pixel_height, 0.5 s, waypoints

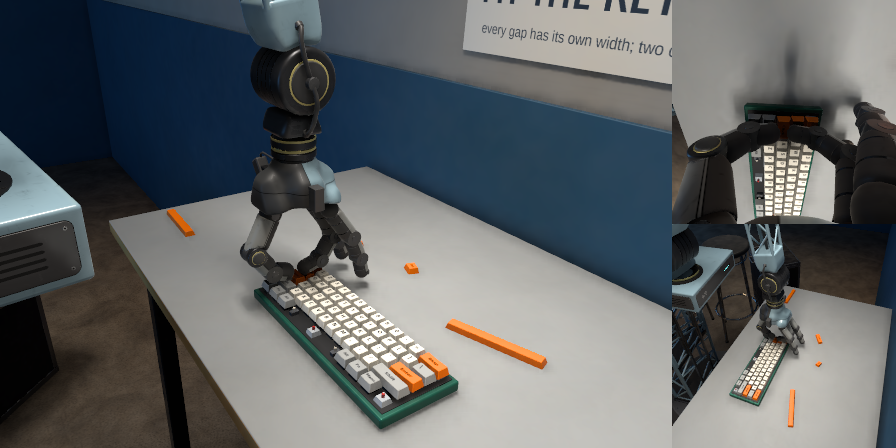R -53 401 694, 0 100 0, 84 1 55, 7, tips 0 -17 158, 30 99 175, 0 14 160, -30 95 177. Camera 437, 0 42 91, 100 -1 0

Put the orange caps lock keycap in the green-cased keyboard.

R295271037500500500502t500498500i500500500m500501500r500500500
